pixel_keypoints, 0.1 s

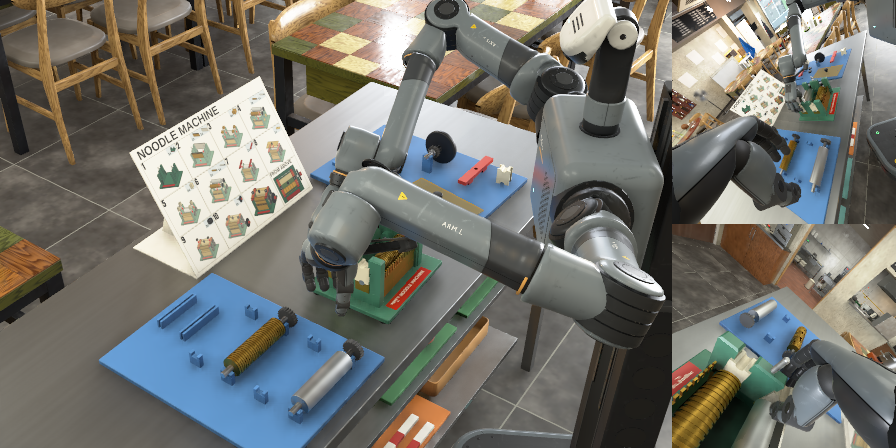R -2 60 1723, -1 79 61, -54 51 -67, 26, tips 16 25 123, 25 67 125, 6 67 125, -14 63 121. L 1 103 1270, 1 81 59, 25 57 -78, 41, tips 16 -18 124, 26 -75 125, 6 -76 124, -15 -75 121. Base. Camera 1172, 0 -81 -59

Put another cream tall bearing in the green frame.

R498472500505533501491553499t500496500i500502500m500502500r500502500 L499505500505622499494581501t500500500i500500500r500500500 B500500500
